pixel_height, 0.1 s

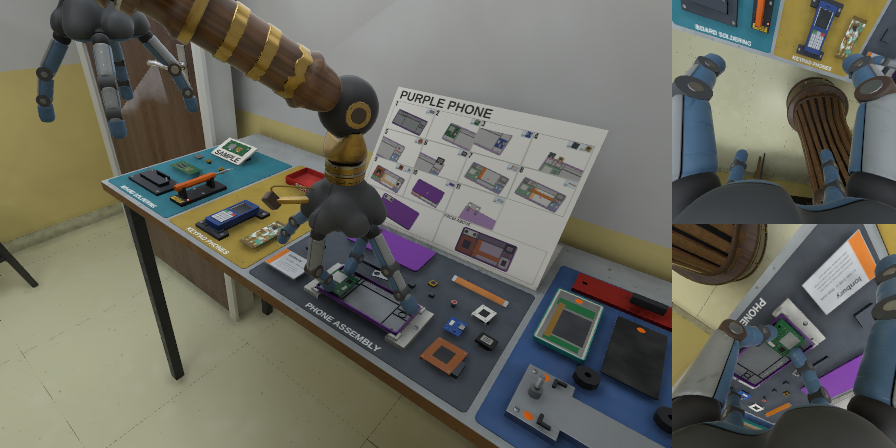R 22 430 533, 0 100 -1, 64 0 77, 33, tips 0 -27 179, 138 0 164, 0 25 179, -137 0 165. L -354 200 675, 0 100 0, 93 0 36, 195, tips 0 110 179, 110 0 179, 0 -110 179, -110 0 179. Camera 469, 2 53 85, 100 -3 0

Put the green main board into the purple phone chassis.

R339274036500500500496t500501499m500498499r496500496 L122106269
